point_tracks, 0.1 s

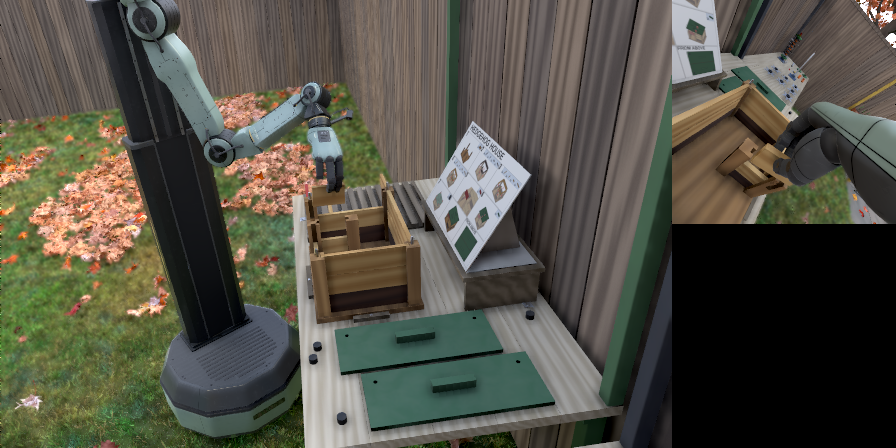R -11 -111 1465, 2 90 43, 19 42 -89, 6, tips 20 44 148, 31 69 150, 9 69 149, -13 51 67. Base. Camera 897, -9 -87 -49
0: (330.1, 143.8, 1.413)
1: (330.4, 182.7, 1.476)
2: (332.0, 185.9, 1.453)
3: (0.020, 0.044, 0.148)
4: (0.031, 0.069, 0.150)
5: (0.009, 0.069, 0.149)
6: (-0.013, 0.051, 0.067)
base: (0.000, 0.000, 0.000)

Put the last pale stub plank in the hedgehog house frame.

0: (332.6, 147.2, 1.390)
1: (332.7, 187.0, 1.450)
2: (333.4, 189.6, 1.432)
3: (0.023, 0.073, 0.136)
4: (0.028, 0.054, 0.144)
5: (0.007, 0.055, 0.143)
6: (-0.013, 0.051, 0.068)
